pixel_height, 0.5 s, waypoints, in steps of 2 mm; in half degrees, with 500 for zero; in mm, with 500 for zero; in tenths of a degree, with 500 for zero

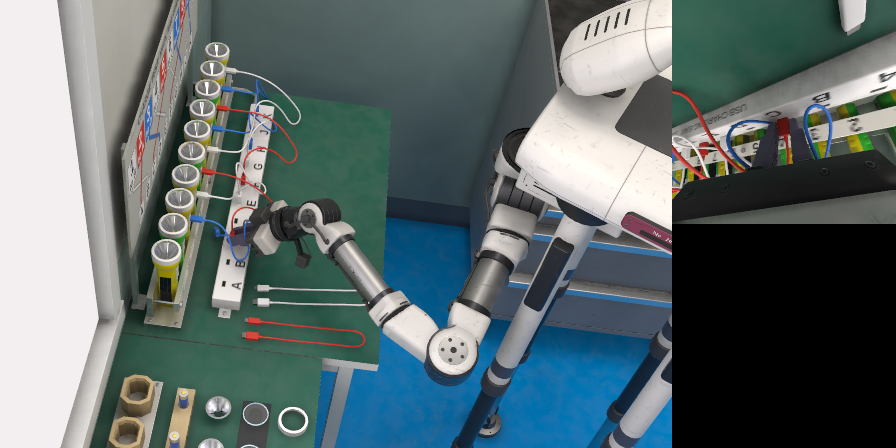R -33 1453 1219, -70 66 26, -35 0 -94, 16. Base. Camera 2285, 9 75 66, 99 -12 0

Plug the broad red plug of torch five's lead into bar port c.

R236235417500500499513 B500500500
